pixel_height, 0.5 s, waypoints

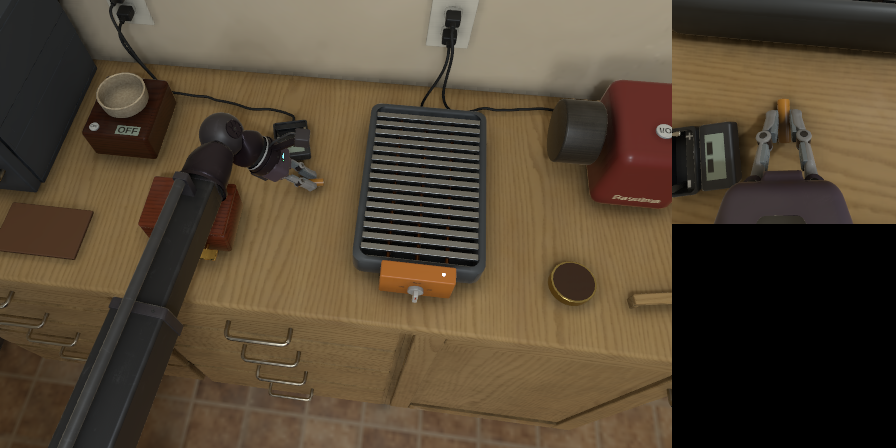R -74 835 537, 68 73 2, 3 0 -100, 12. Camera 852, -3 88 47, 100 3 0

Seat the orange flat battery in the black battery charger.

R308173035500500500488
